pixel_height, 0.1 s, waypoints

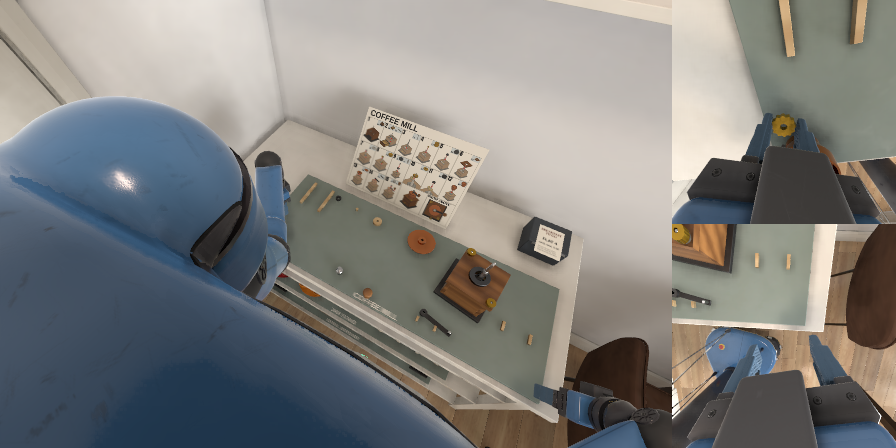R 475 709 17, 7 97 25, 95 0 -30, 69. L -197 827 599, 0 100 0, 62 0 -78, 33. Base. Camera 882, 0 84 54, 100 0 0

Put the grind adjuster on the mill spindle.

R559398173500499500500 L284202102500488500494 B500500500
